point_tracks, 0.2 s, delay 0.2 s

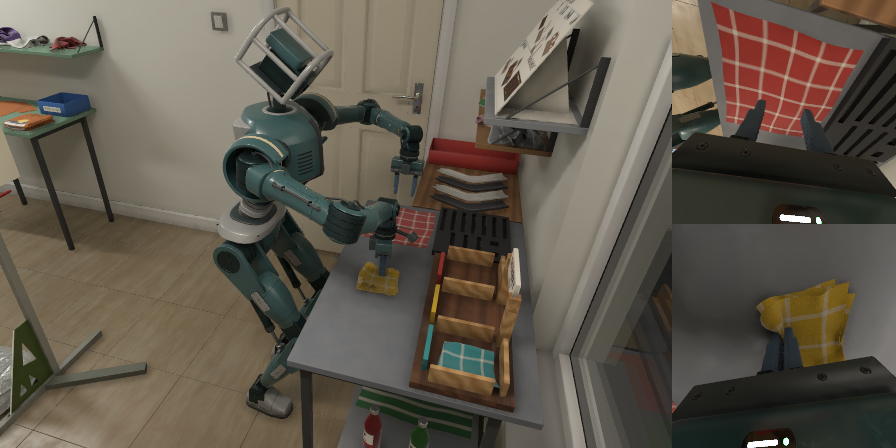R 143 145 1398, -2 91 41, -15 40 -90, 4. L 246 -117 1639, -7 92 39, 96 17 -24, 50. Base. Camera 1629, 2 -85 -52
0: (383.9, 235.1, 1.348)
1: (381.7, 268.3, 1.408)
2: (381.2, 272.2, 1.387)
10: (407.5, 158.4, 1.593)
11: (412.8, 192.2, 1.631)
12: (393.6, 189.2, 1.648)
base: (0.000, 0.000, 0.000)

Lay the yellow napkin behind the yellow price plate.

0: (384.1, 228.8, 1.330)
1: (381.7, 263.1, 1.388)
2: (381.4, 266.2, 1.370)
10: (407.5, 158.3, 1.593)
11: (412.8, 192.2, 1.631)
12: (393.6, 189.2, 1.648)
